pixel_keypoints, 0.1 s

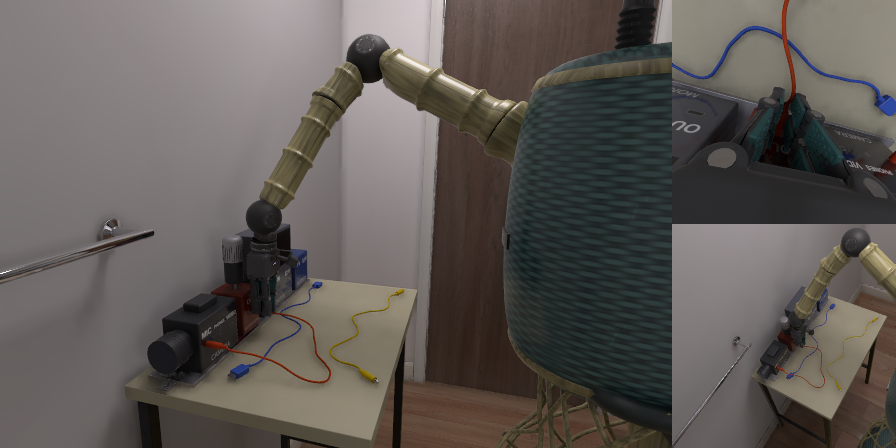R -184 209 1034, -4 98 21, -29 19 -94, 12. Base. Camera 495, 0 -98 -20

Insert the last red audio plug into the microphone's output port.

R428554499430620494426624505 B500500500
